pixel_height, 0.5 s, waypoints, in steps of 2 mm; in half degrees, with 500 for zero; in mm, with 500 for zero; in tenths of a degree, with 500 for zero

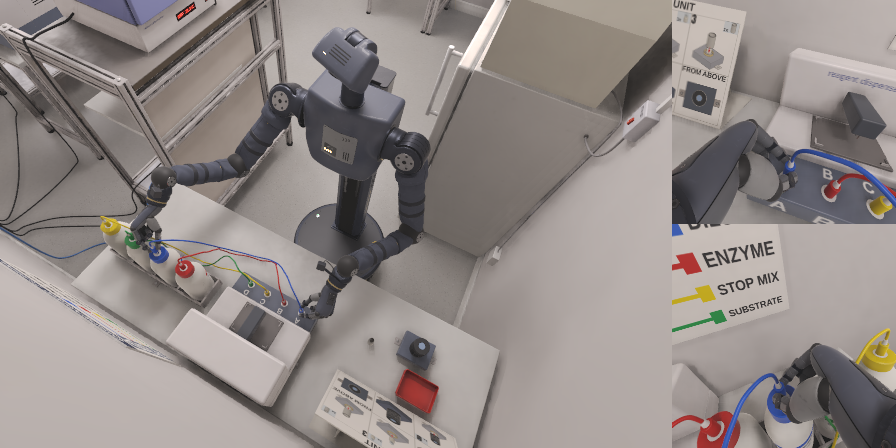R -530 1019 466, 28 70 -65, -92 -1 -40, 2, tips 15 36 124, 15 61 125, 7 45 62, -10 42 56, -22 42 51. L -56 1171 309, -72 69 -6, -6 3 100, 4, tips 16 -32 125, 16 -57 126, 7 -45 63, -11 -43 56, -22 -42 51. Base. Camera 2060, 4 87 49, 100 -5 0

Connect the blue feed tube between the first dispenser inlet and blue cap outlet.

R155248513500500500498t503525489i505474489m500500500r500500500l500500500 L302311437500500500496t501480493i503519492r500500500l500500500 B500500500
